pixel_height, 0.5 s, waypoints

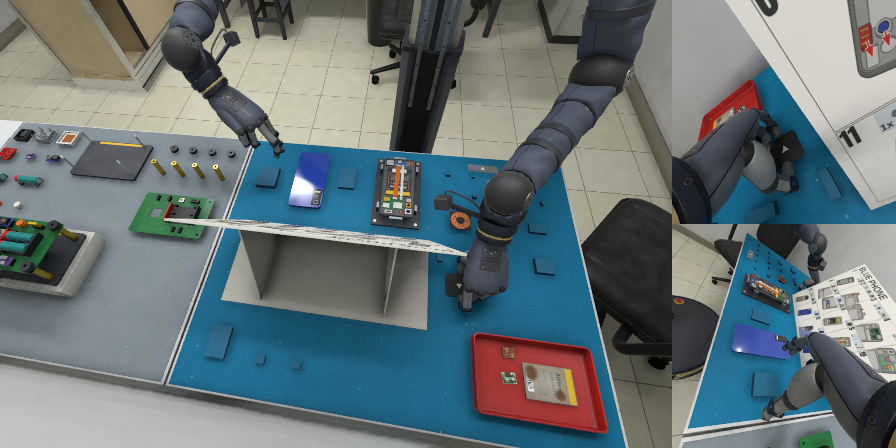R -203 536 525, 1 100 0, 84 -1 -54, 94, tips 15 -8 124, 24 101 126, 6 102 125, -10 40 66, -21 39 60. L 219 651 213, -7 100 2, 16 -1 99, 27, tips 16 -18 106, 16 -76 108, 6 -44 74, -10 -41 66, -22 -39 59. Base. Camera 649, -5 87 49, 100 5 0

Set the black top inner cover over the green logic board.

R259141112500500500499t500499500i500501500m500499500r500500500l500500500 L460283013499499499485t500496499i500505498m500500495r500500495l501500496 B500500500
